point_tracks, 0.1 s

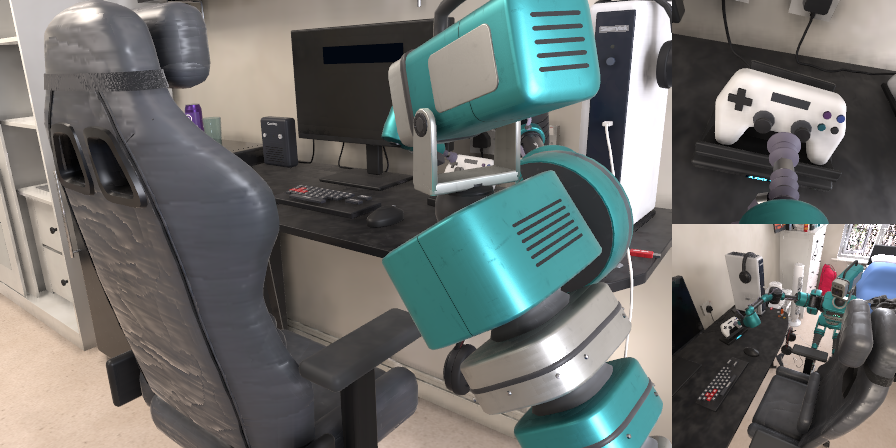R 274 -155 1349, 75 25 62, 67 -29 -69, 40. Camera 1203, -6 -95 -30
0: (418.5, 139.2, 1.275)
1: (442.0, 161.4, 1.370)
2: (462.7, 151.9, 1.329)

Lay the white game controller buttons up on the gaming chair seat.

0: (420.2, 139.6, 1.277)
1: (443.5, 161.8, 1.372)
2: (464.2, 152.4, 1.330)
